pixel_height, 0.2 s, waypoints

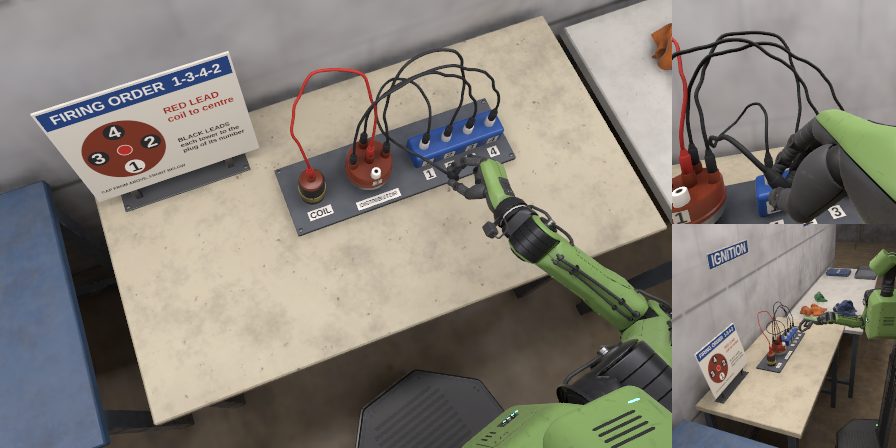R 239 1094 467, -62 71 35, 17 -31 94, 9, tips 16 35 123, 24 60 125, 5 59 125, -10 44 56. Base. Camera 1242, 0 95 32, 100 0 0

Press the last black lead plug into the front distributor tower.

R436171161502495528491t499527488i496484494m500485492r500500500 B500500500
